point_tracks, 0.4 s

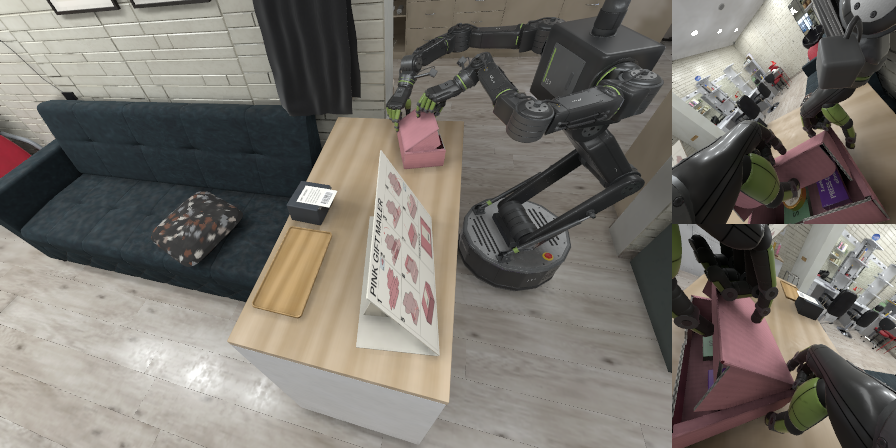R 263 -392 1222, 18 79 58, -67 53 -51, 39, tips 15 9 125, 16 83 125, 6 43 75, -10 40 66, -21 39 59. L 327 -393 1115, -20 66 72, 97 6 22, 24, tips 16 -21 124, 15 -75 125, 6 -44 74, -10 -41 65, -21 -39 59. Base. Camera 761, -13 -64 -75
0: (399.6, 92.6, 1.152)
1: (405.6, 121.3, 1.237)
2: (397.2, 126.8, 1.206)
3: (0.015, 0.009, 0.125)
4: (0.016, 0.083, 0.125)
5: (0.006, 0.043, 0.075)
6: (-0.010, 0.040, 0.066)
7: (-0.021, 0.039, 0.059)
10: (440.3, 81.4, 1.029)
11: (430.9, 115.2, 1.120)
12: (419.9, 113.6, 1.111)
13: (0.016, -0.021, 0.124)
14: (0.015, -0.075, 0.125)
15: (0.006, -0.044, 0.074)
16: (-0.010, -0.041, 0.065)
17: (-0.021, -0.039, 0.059)
base: (0.000, 0.000, 0.000)

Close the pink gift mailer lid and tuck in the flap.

0: (400.0, 92.6, 1.151)
1: (405.9, 121.5, 1.236)
2: (398.0, 126.8, 1.206)
4: (0.017, 0.079, 0.125)
10: (438.5, 82.4, 1.032)
11: (428.7, 115.9, 1.122)
12: (421.3, 115.1, 1.116)
13: (0.017, -0.025, 0.124)
17: (-0.021, -0.040, 0.059)
